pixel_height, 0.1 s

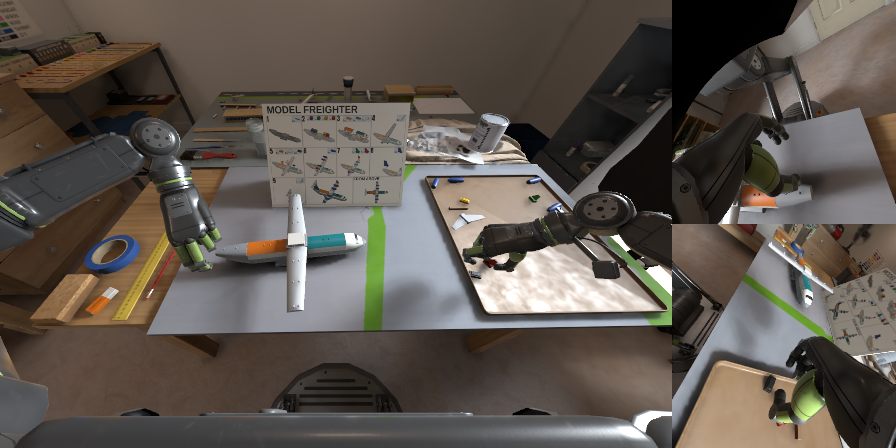R 351 474 274, 0 100 -1, -96 0 27, 23, tips 17 21 106, 17 73 108, 6 43 74, -10 40 66, -21 39 59. L -286 399 264, -1 100 -1, -43 0 90, 55, tips 15 -11 124, 23 -82 125, 6 -82 125, -10 -41 66, -22 -39 60. Base. Head 0 49. Camera 535, 0 76 65, 100 0 0

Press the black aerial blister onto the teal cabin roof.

R479267050500500500501t500500500i500500500m500500500r500500500l500500500 L200251135500500500501t500501500i500500500m500499500r500500500l501500499 B500500500
